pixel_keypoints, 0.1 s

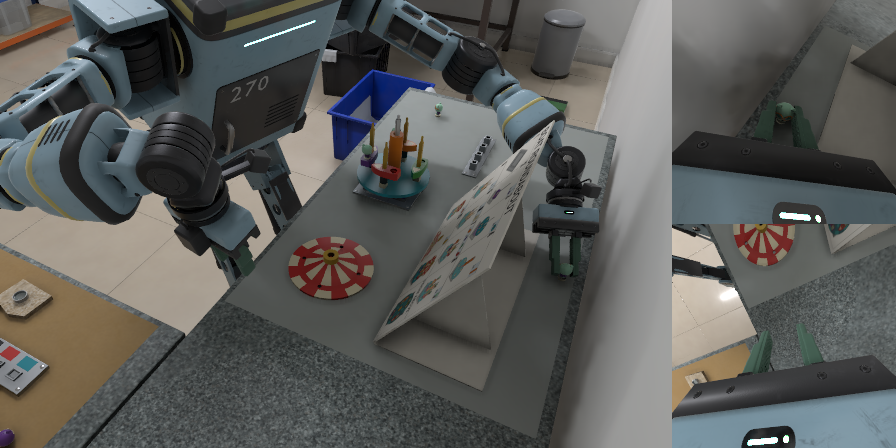R -140 48 722, 14 58 80, 80 41 -44, 36. L 434 86 986, -12 96 -27, -99 -10 11, 23. Base. Camera 1549, 0 -75 -66

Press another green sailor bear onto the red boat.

R369472500 L726461513719548513730549515 B500500500
